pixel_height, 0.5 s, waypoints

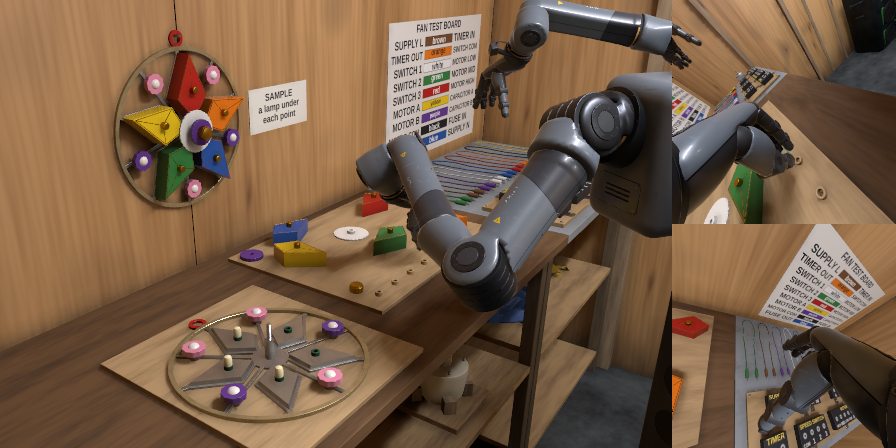R 383 303 1569, 0 100 0, -30 0 95, 96, tips 17 -13 122, 29 106 123, 6 107 125, -18 107 121. L 187 522 1246, 8 99 7, -76 11 -64, 5, tips 17 -35 123, 24 -56 125, 6 -57 124, -13 -40 61. Base. Camera 586, 0 36 93, 100 0 0

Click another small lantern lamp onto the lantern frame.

R491107283500500500500 L405233113500468500495t500493498i500504498m500503499r500498497 B500500500
